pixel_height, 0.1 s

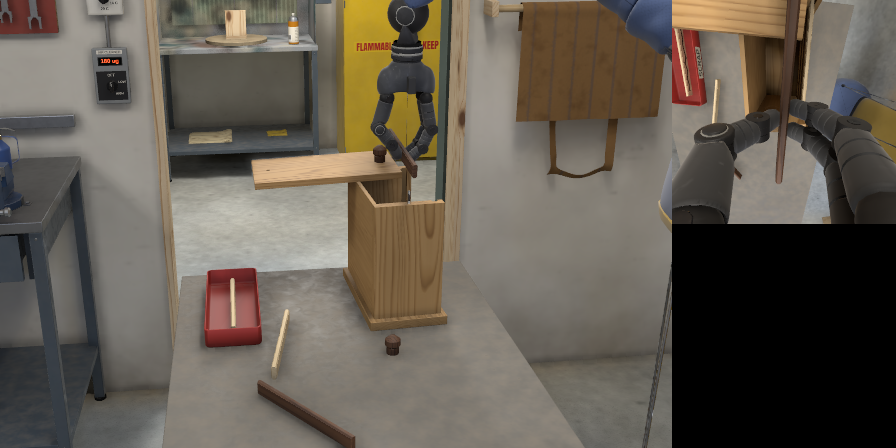R 130 447 1657, -1 100 3, 99 1 16, 5, tips 0 -14 176, 15 13 178, -15 12 178. Base. Camera 797, 0 34 94, 100 1 0

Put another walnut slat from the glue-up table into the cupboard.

R417154330501499498495t500514494i500489495m500488495 B500500500
